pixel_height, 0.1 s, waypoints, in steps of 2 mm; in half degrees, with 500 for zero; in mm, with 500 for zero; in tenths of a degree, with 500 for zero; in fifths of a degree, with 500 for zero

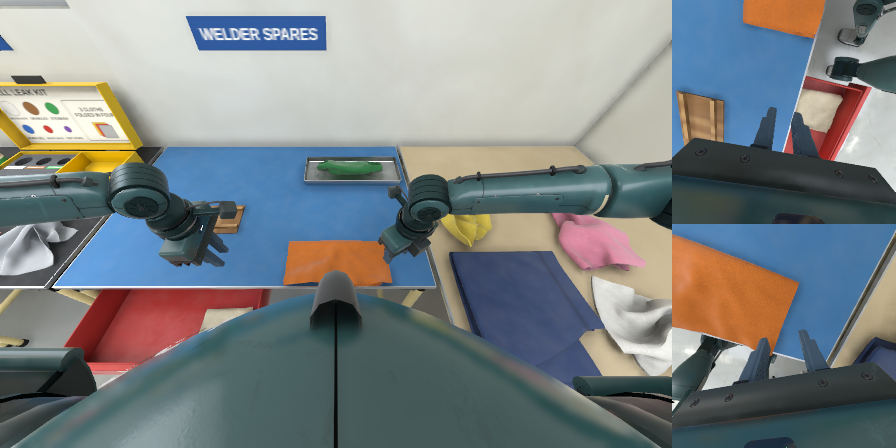R 145 467 281, -2 99 10, 86 -3 51, 41. L -252 421 248, 9 99 9, 0 9 -100, 22. Base. Head 0 52. Camera 1336, 0 78 62, 100 0 0

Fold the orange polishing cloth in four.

R391253427494530503500 L219254457 B500500501
